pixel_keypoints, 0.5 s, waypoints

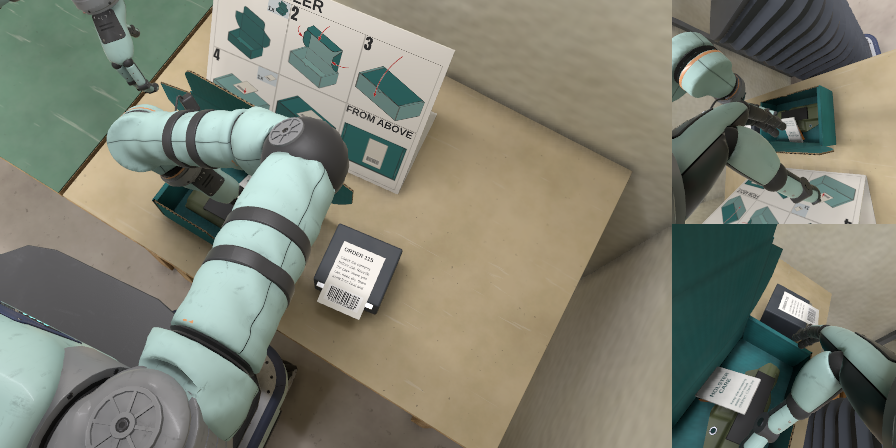R -167 -56 964, 3 4 100, 78 62 -5, 81, tips 13 -27 93, 18 105 94, 4 105 96. L -296 -249 908, 17 3 98, -25 -96 7, 76, tips 13 5 104, 18 -83 105, 3 -84 105. Camera 1050, 1 -32 -95

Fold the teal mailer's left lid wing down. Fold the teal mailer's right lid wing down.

R411484469400421456423510484t500513508i500477512m500477509 L290243529325254524334304527t500478500i500522500m500522500
